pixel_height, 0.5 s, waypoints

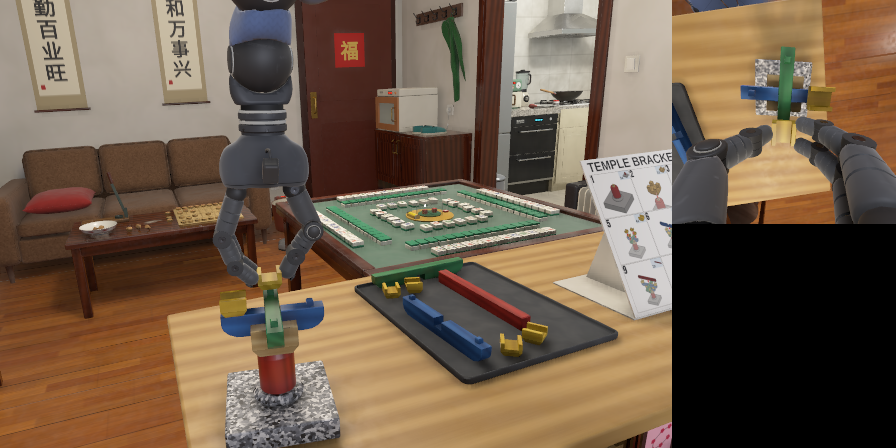R -101 235 635, -4 100 -1, -98 -4 -17, 27, tips 0 -26 176, 15 24 178, -15 24 178. Base. Camera 430, -1 27 96, 100 4 0

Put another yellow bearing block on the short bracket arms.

R268271187500500500486t500510497i500492497m500493497 B500500500
